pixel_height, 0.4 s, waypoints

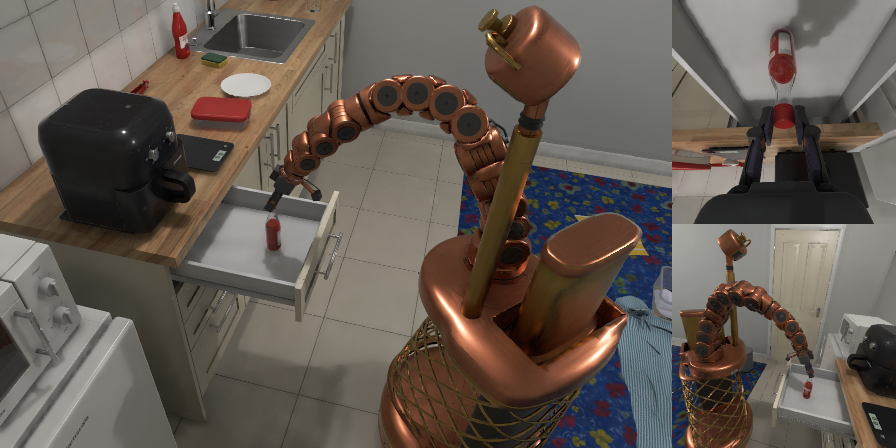R -148 970 1172, -45 88 12, -26 0 -97, 26. Camera 1150, 3 67 75, 100 -4 0

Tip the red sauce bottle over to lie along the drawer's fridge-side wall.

R271202180500500500492
